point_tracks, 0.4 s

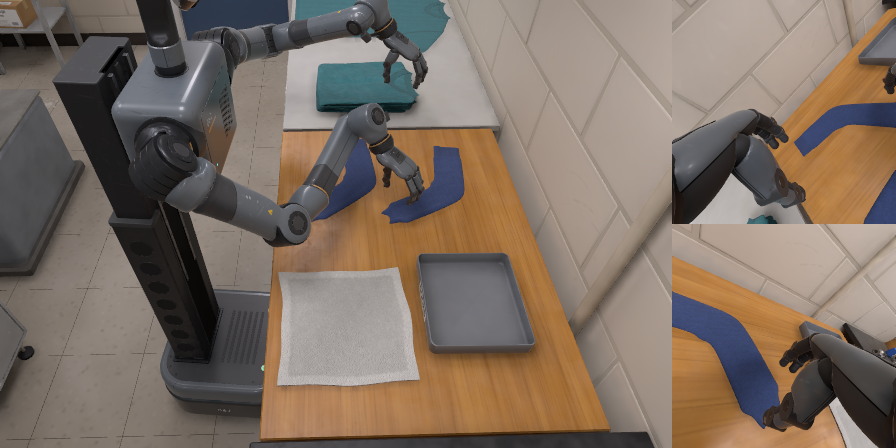R 176 -96 1333, 0 68 73, 85 39 -36, 66, tips 17 5 124, 27 87 125, 6 89 125, -16 88 121. L 188 -408 1402, -1 68 74, -98 -17 14, 67, tips 17 -5 124, 27 -87 125, 6 -89 125, -16 -88 121. Base. Camera 1855, 0 -68 -74
0: (404.6, 152.8, 1.245)
1: (385.9, 181.9, 1.349)
2: (414.4, 193.5, 1.318)
3: (0.017, 0.005, 0.124)
4: (0.027, 0.087, 0.125)
5: (0.006, 0.089, 0.125)
6: (-0.016, 0.088, 0.121)
10: (406.1, 39.1, 1.314)
11: (386.2, 77.4, 1.408)
12: (416.5, 81.2, 1.396)
13: (0.017, -0.005, 0.124)
14: (0.027, -0.087, 0.125)
15: (0.006, -0.089, 0.125)
16: (-0.016, -0.088, 0.121)
base: (0.000, 0.000, 0.000)

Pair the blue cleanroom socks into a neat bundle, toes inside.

0: (404.3, 155.7, 1.252)
1: (390.5, 186.4, 1.350)
2: (409.1, 194.1, 1.330)
3: (0.018, 0.029, 0.122)
4: (0.026, 0.073, 0.124)
5: (0.006, 0.078, 0.124)
6: (-0.016, 0.076, 0.121)
10: (427.2, 67.0, 1.364)
11: (412.3, 102.1, 1.459)
12: (431.2, 106.1, 1.445)
13: (0.018, -0.029, 0.122)
14: (0.026, -0.072, 0.124)
15: (0.006, -0.078, 0.124)
16: (-0.016, -0.076, 0.121)
